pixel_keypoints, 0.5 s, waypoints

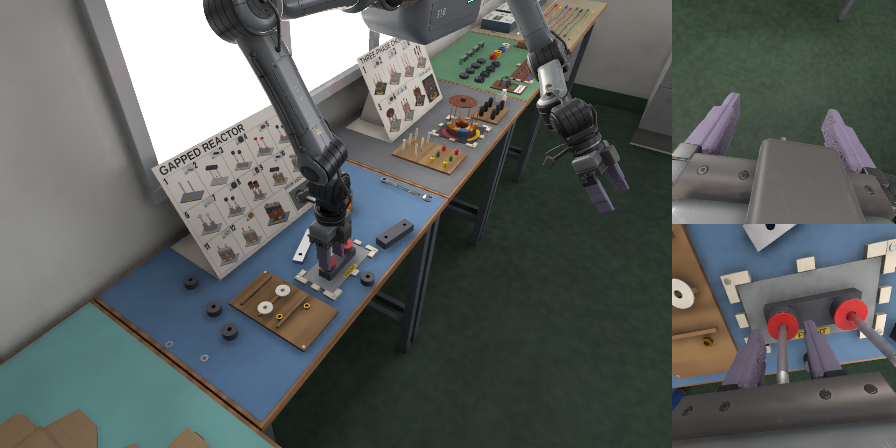R -11 78 1023, 1 75 66, 58 -55 61, 43. L 638 -63 1009, 52 84 11, -68 49 -54, 94. Base. Camera 799, -1 -75 -66

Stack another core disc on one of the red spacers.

R486431417480511422496487425 L750391500 B500500500
